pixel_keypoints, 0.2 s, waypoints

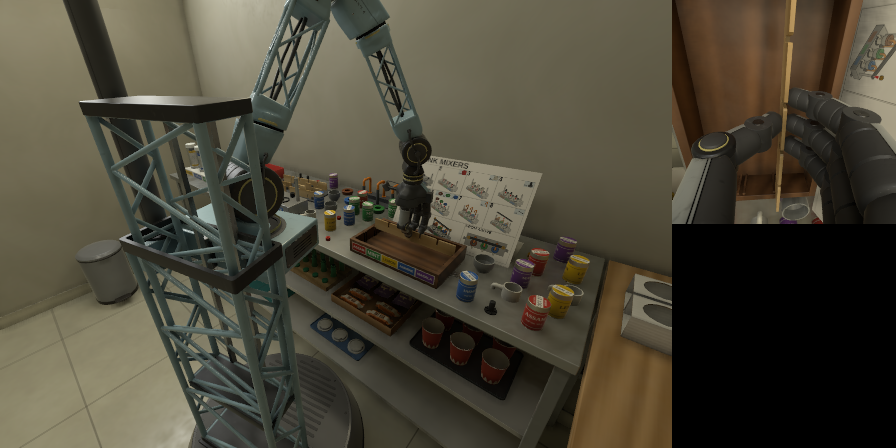R 246 19 1002, 9 84 54, 66 -46 60, 0, tips 0 -12 176, 30 10 178, 0 10 178, -30 9 178. Base. Camera 1367, -3 -89 -46

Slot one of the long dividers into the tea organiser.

R575459500t500512495i500493497m500493497r500494497 B500500500
